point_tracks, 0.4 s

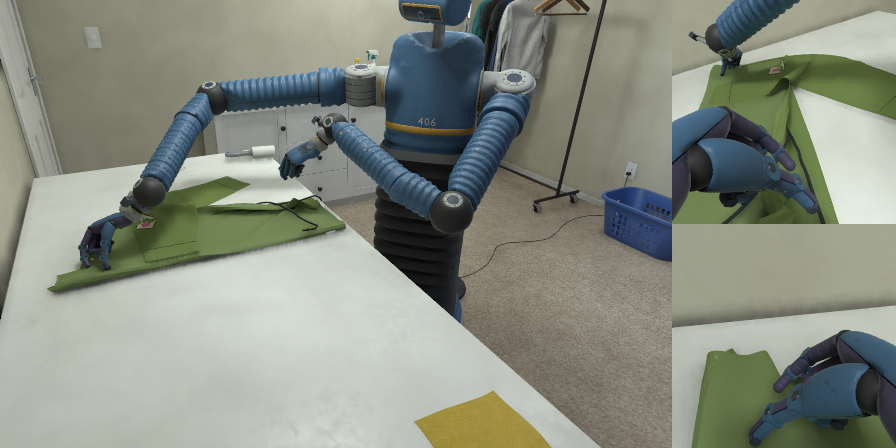R -641 107 1246, -9 97 -23, -99 -6 12, 23, tips 14 14 144, 15 69 142, 6 34 79, -9 32 70. L -149 -167 1587, -27 61 75, 82 -25 51, 15, tips 17 -20 144, 15 -66 142, 6 -34 80, -9 -31 70. Camera 682, 1 -89 -45
0: (105.7, 219.8, 1.274)
1: (104.2, 263.5, 1.244)
2: (89.4, 262.4, 1.249)
3: (0.014, 0.014, 0.144)
4: (0.015, 0.069, 0.142)
5: (0.006, 0.034, 0.079)
6: (-0.009, 0.032, 0.070)
10: (298.8, 148.7, 1.497)
11: (295.8, 173.2, 1.596)
12: (286.9, 175.3, 1.578)
13: (0.017, -0.020, 0.144)
14: (0.015, -0.066, 0.142)
15: (0.006, -0.034, 0.080)
16: (-0.009, -0.031, 0.070)

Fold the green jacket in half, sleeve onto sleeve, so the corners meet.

0: (105.4, 218.0, 1.273)
1: (104.0, 261.8, 1.243)
2: (88.5, 260.5, 1.248)
3: (0.012, 0.012, 0.144)
5: (0.007, 0.035, 0.081)
6: (-0.009, 0.032, 0.071)
10: (298.7, 148.8, 1.497)
11: (295.8, 173.3, 1.596)
12: (286.8, 175.3, 1.578)
13: (0.015, -0.017, 0.143)
14: (0.015, -0.065, 0.142)
15: (0.007, -0.034, 0.081)
16: (-0.009, -0.031, 0.071)
